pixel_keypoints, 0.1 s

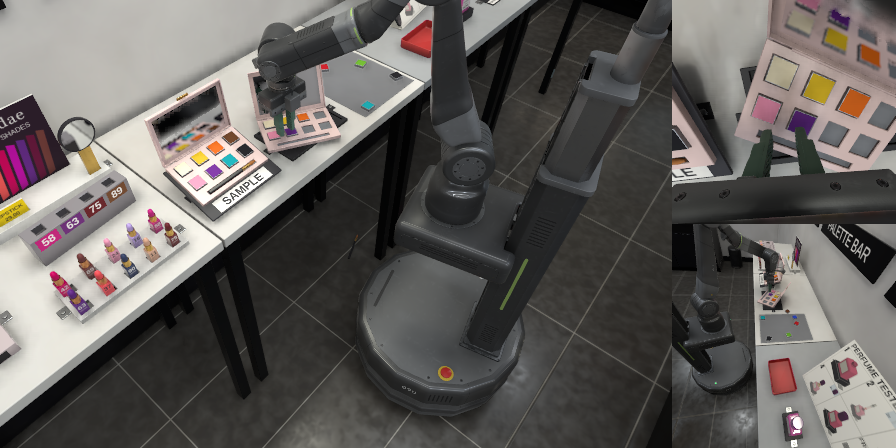R -126 -240 1242, -1 64 77, 69 -55 47, 24. Camera 1708, 1 -64 -77

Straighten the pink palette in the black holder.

R454286501450352502464342500
